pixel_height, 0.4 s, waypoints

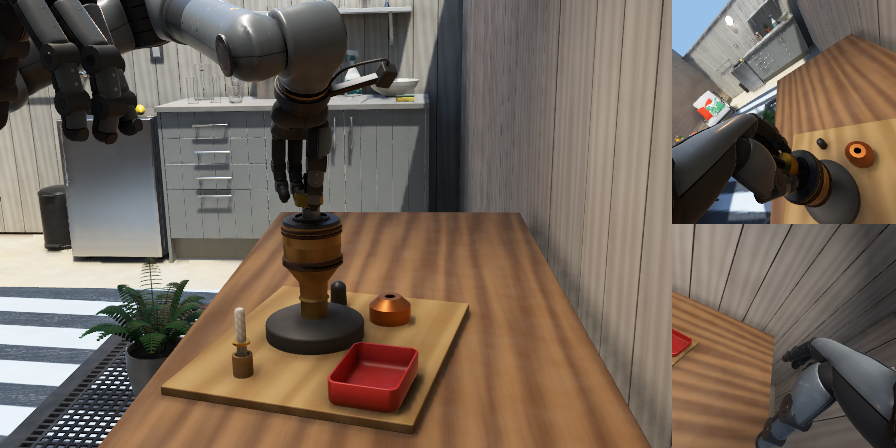R -198 47 501, 0 100 0, 89 0 -46, 96, tips 17 -13 122, 29 106 123, 6 107 125, -18 107 121. L -38 195 902, 0 100 0, 23 0 -97, 28, tips 17 -25 123, 25 -68 124, 6 -69 125, -14 -64 121. Base. Camera 398, -1 25 97, 100 2 0

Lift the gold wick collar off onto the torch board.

R049112352t500500500 L308159249500501500486t501488497i500506499m500506498r500500500 B500500500
